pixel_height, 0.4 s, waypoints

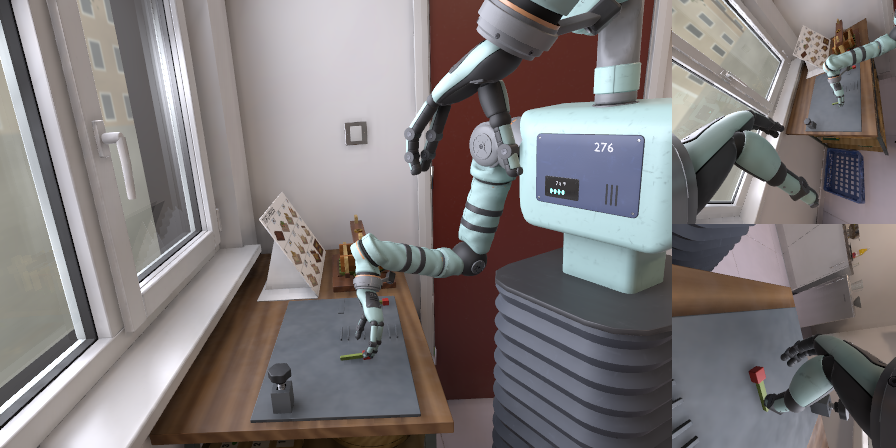R 24 505 821, -37 93 2, 26 12 -96, 53, tips 9 13 104, 18 78 106, 3 79 105. L 124 63 416, 0 100 0, 72 0 -70, 81, tips 13 10 103, 18 -89 104, 3 -90 105. Base. Camera 557, -2 27 96, 100 8 0

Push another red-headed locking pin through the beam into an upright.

R363343049499499500501t500499500i500501500m500500499 L463164494 B500500500
